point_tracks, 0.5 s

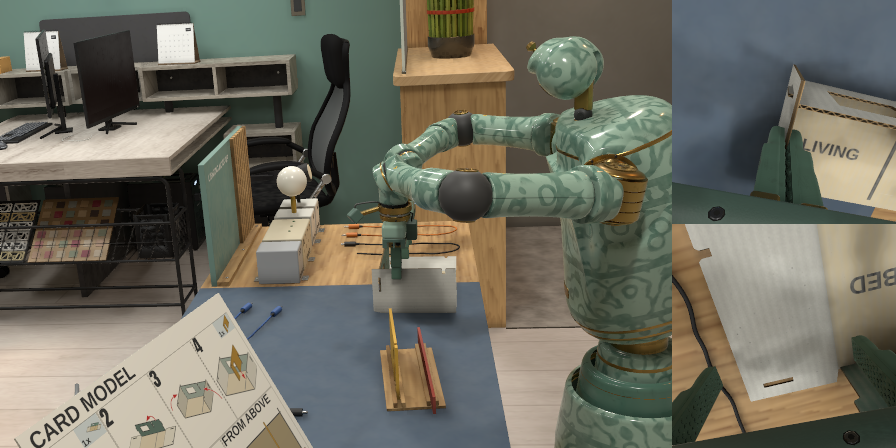R 172 55 2066, 6 97 25, -14 26 -96, 110. L 128 102 1778, 5 95 30, 13 -31 94, 2. Base. Camera 740, -6 -95 -30
0: (403.4, 198.0, 2.036)
1: (406.7, 238.3, 2.128)
2: (403.5, 253.4, 2.004)
10: (394.1, 217.3, 1.742)
11: (396.0, 269.7, 1.789)
12: (395.3, 273.4, 1.768)
base: (0.000, 0.000, 0.000)

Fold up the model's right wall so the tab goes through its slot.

0: (403.2, 202.6, 2.041)
1: (406.4, 242.6, 2.134)
2: (403.7, 258.0, 2.009)
10: (394.0, 218.5, 1.743)
11: (395.8, 271.0, 1.789)
12: (395.1, 274.4, 1.770)
